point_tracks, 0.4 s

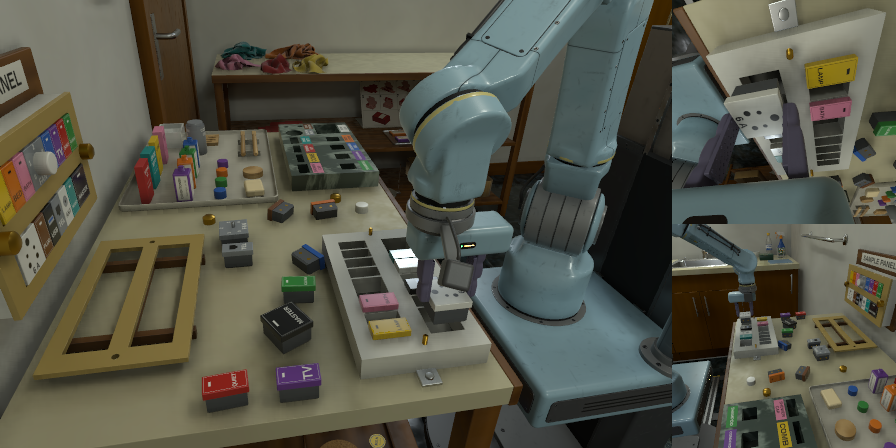R 106 74 515, -2 87 49, -98 8 -17, 43. Camera 388, 2 -87 -48
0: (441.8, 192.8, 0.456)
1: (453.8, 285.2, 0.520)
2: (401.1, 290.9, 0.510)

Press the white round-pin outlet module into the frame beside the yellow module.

0: (439.0, 202.9, 0.462)
1: (447.8, 294.2, 0.524)
2: (403.2, 298.9, 0.515)
